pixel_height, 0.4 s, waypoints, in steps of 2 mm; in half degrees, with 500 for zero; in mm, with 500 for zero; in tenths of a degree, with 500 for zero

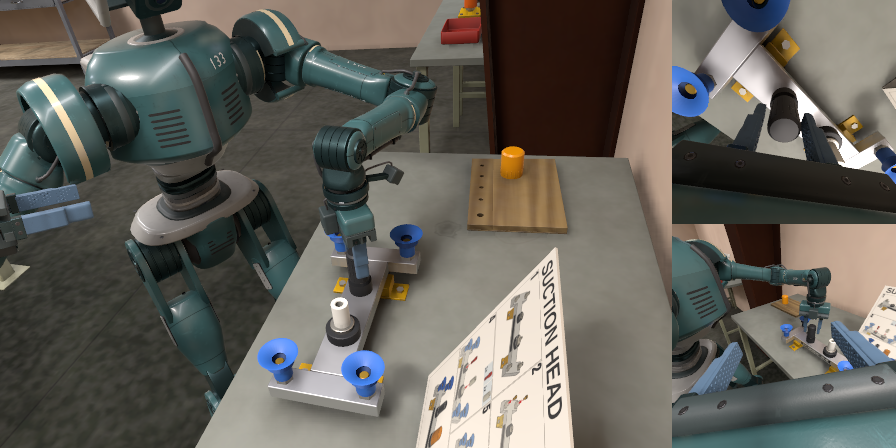R -384 313 567, 81 18 55, 58 -20 -79, 110. L -35 537 663, 1 100 1, 27 0 -96, 44. Base. Camera 1500, -7 57 82, 99 13 0

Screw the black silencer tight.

R074201593 L356260481499450500480 B500500500
